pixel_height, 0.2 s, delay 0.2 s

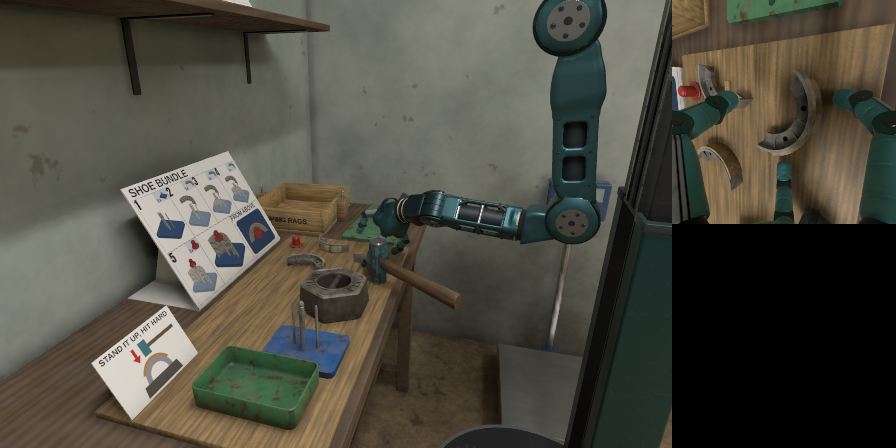R 91 455 1053, -37 82 44, 53 57 -62, 108, tips 0 -60 153, 55 32 153, -55 32 153. Base. Camera 501, -1 35 94, 100 2 0

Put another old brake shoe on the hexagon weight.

R368231087492512497498t500500500i498499500m502499500 B500500500
